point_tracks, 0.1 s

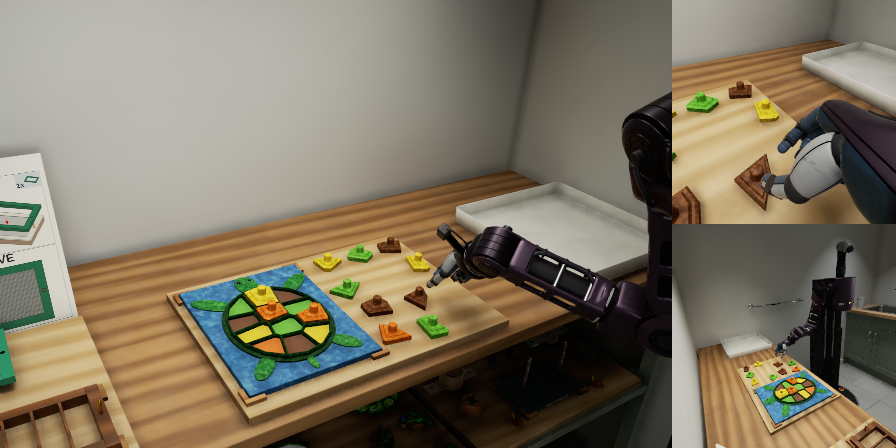R 182 99 1172, -57 59 58, 43 -39 82, 15, tips 13 20 104, 13 59 105, 6 37 62, -9 34 55, -18 33 50. Base. Camera 679, 4 -89 -45
0: (480.2, 239.5, 1.102)
1: (431.5, 281.3, 1.157)
2: (437.3, 272.5, 1.186)
3: (0.013, 0.020, 0.104)
4: (0.013, 0.059, 0.105)
5: (0.006, 0.037, 0.062)
6: (-0.009, 0.034, 0.055)
7: (-0.018, 0.033, 0.050)
base: (0.000, 0.000, 0.000)

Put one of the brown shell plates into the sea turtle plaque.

0: (477.3, 241.6, 1.106)
1: (428.8, 283.1, 1.161)
2: (434.7, 274.3, 1.190)
4: (0.013, 0.058, 0.105)
